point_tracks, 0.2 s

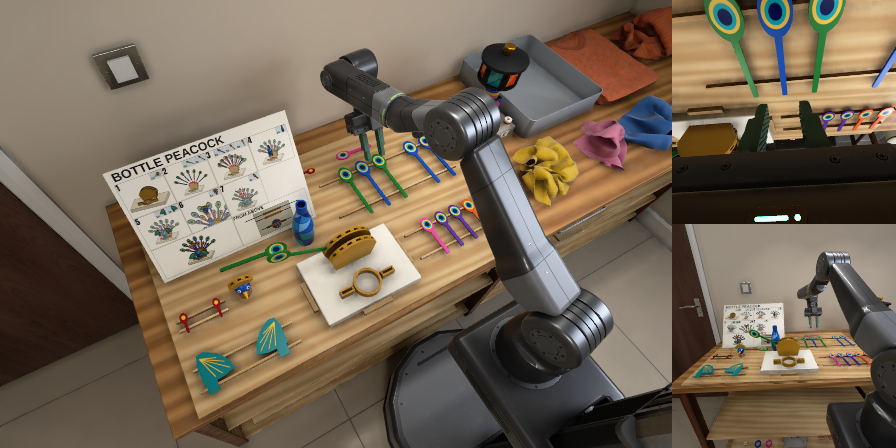R 104 -190 1084, 22 83 50, 88 -39 26, 32. Base. Camera 944, 2 -53 -85
0: (365.3, 108.7, 1.023)
1: (365.3, 155.7, 1.077)
2: (381.7, 149.0, 1.091)
base: (0.000, 0.000, 0.000)

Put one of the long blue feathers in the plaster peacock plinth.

0: (367.1, 119.5, 1.038)
1: (368.8, 164.7, 1.093)
2: (381.5, 159.4, 1.103)
